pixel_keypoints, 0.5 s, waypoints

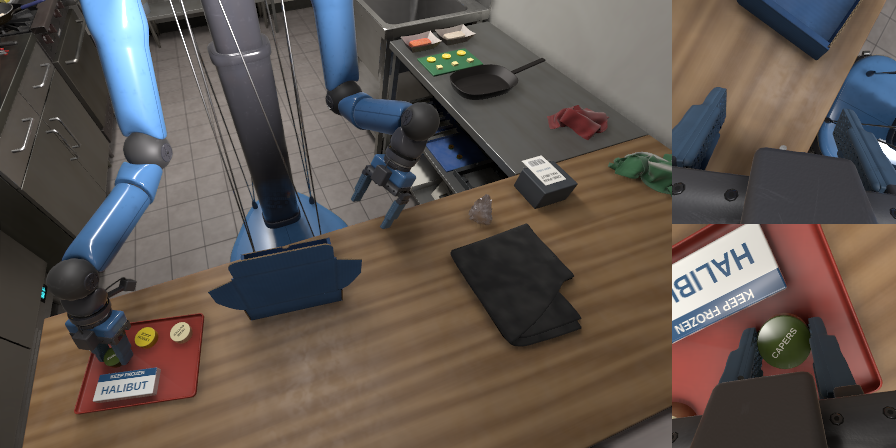R -483 286 738, -3 83 56, -99 -10 10, 42. L 84 -34 795, -38 77 51, -61 -63 48, 94. Base. Camera 1553, -3 -59 -80

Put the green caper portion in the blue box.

R257595458290659462266654461 L558412500 B500500500
